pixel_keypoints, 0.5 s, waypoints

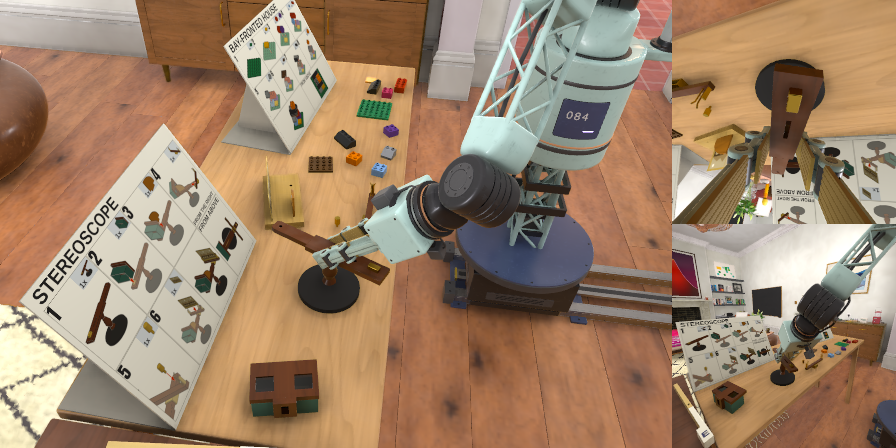R -6 49 1010, -61 28 74, -52 56 -65, 37. Camera 822, 2 -75 -66

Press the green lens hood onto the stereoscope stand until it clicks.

R539515502506522506486556496
